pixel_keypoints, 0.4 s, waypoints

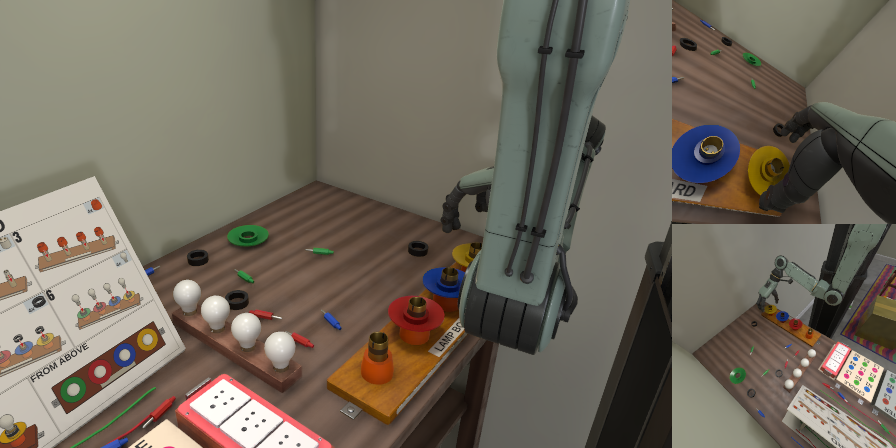R 255 21 990, -2 87 50, -61 -40 68, 97, tips 20 -3 149, 31 113 150, 8 113 150, -13 50 71. Base. Camera 1447, 1 -88 -48

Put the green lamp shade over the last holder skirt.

R598407522618515524565479517t500500500i500502500m500503500r500499507 B500500501
